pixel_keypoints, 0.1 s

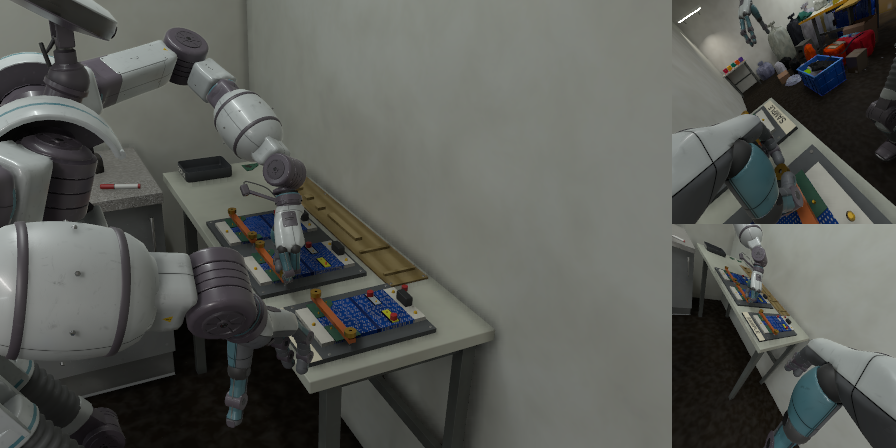R -102 234 982, -2 90 43, 51 -36 78, 119, tips 21 -14 152, 30 130 154, 6 130 155. L -119 126 1621, -2 90 43, -26 -42 87, 8, tips 34 -38 132, 26 -77 135, 9 -56 78. Base. Camera 824, 2 -91 -42

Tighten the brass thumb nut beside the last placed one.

R427635500t500500500i500500500m500500500 L450510500449571504452583497t493510501i499491499m500501507 B500500500
